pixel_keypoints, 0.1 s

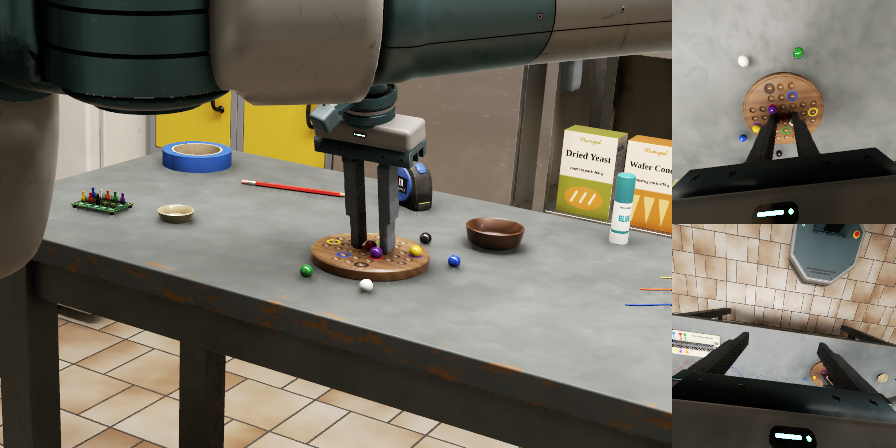R 143 -141 999, -5 95 30, -86 -20 48, 128. L 47 18 1408, 5 88 47, -87 -19 45, 29. Camera 467, 5 -95 -30

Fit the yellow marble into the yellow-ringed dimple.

R671101500737280500584248500 L533388499519513499553524499
